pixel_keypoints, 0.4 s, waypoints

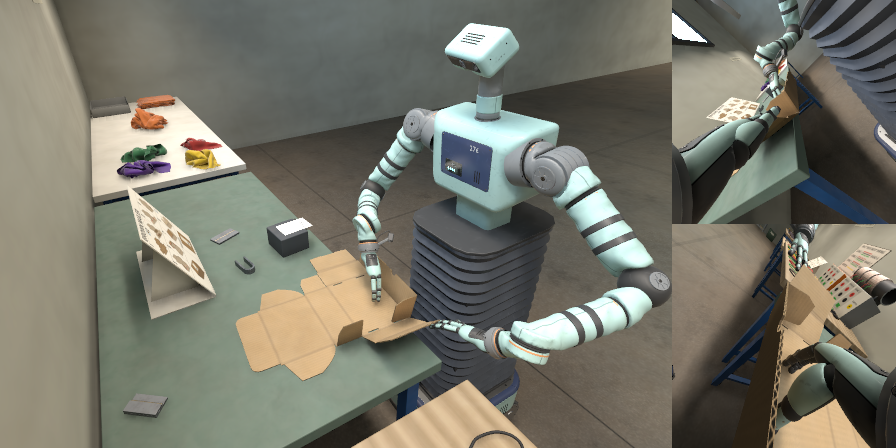R 119 201 1211, 4 87 49, 5 48 -87, 79, tips 13 -7 104, 18 85 105, 3 83 105. L 301 308 946, -15 75 65, 68 55 -48, 23, tips 47 -87 63, 25 -120 82, 4 -126 88. Base. Camera 1576, -4 -87 -50

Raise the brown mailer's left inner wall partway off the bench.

R538549502535583500539611507t500501500i500500500m502495501 L625610505614665506597643508t500500500i496500500m500497496 B501501500
